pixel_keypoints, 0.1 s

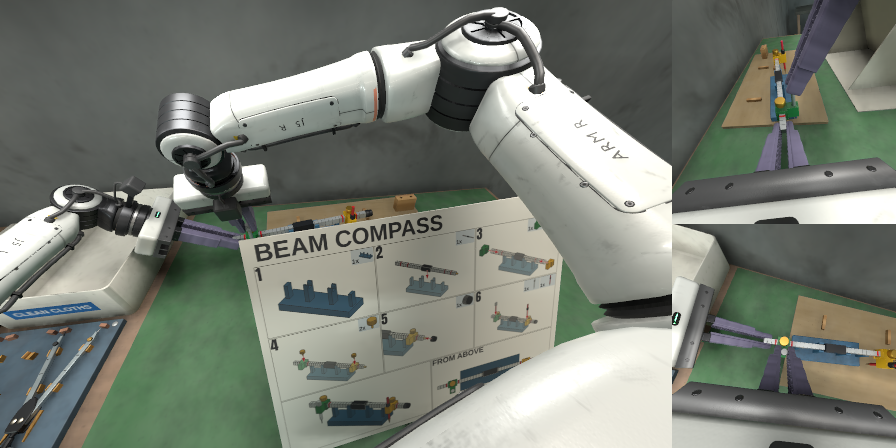R -187 2 489, -12 39 91, 96 -18 20, 11. L -238 40 543, 78 27 56, 29 64 -71, 10. Base. Head -25 42. Camera 464, 0 -75 -67

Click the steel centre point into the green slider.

R398473536408512531418509526 L338505500398529506398519493 B500500500
